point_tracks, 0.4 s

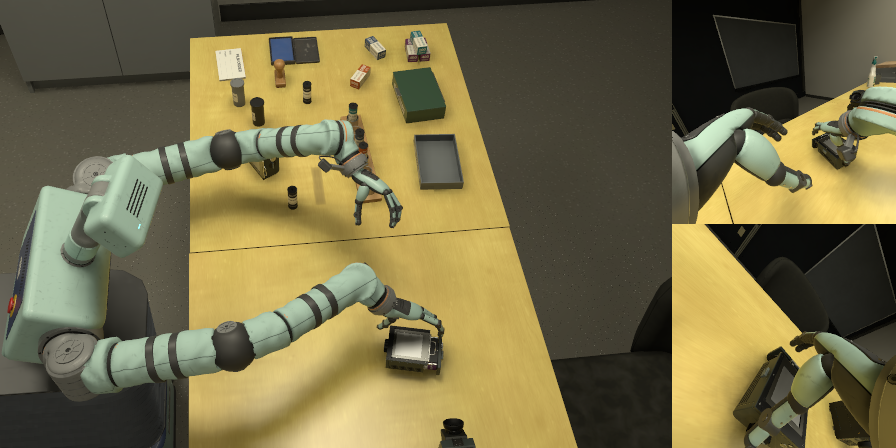R 162 230 1656, 12 68 72, 98 3 -19, 81, tips 13 -26 94, 18 102 96, 3 104 96. L 85 -6 1647, -1 98 19, -96 -6 28, 62, tips 13 -2 105, 17 -76 106, 3 -76 105. Camera 2258, 2 -60 -80
0: (406.9, 295.1, 1.569)
1: (386.5, 327.8, 1.665)
2: (432.9, 330.5, 1.646)
3: (0.013, -0.026, 0.094)
4: (0.018, 0.102, 0.096)
5: (0.003, 0.104, 0.096)
10: (375.6, 165.0, 1.625)
11: (356.3, 219.3, 1.659)
12: (393.1, 221.6, 1.636)
13: (0.013, -0.002, 0.105)
14: (0.017, -0.076, 0.106)
15: (0.003, -0.076, 0.105)

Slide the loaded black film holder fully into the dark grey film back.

0: (406.4, 297.9, 1.578)
1: (386.2, 330.3, 1.674)
2: (432.4, 332.9, 1.655)
3: (0.013, -0.021, 0.097)
4: (0.018, 0.099, 0.099)
5: (0.003, 0.100, 0.099)
10: (375.5, 164.9, 1.625)
11: (356.2, 219.2, 1.659)
12: (393.1, 221.5, 1.636)
14: (0.017, -0.077, 0.106)
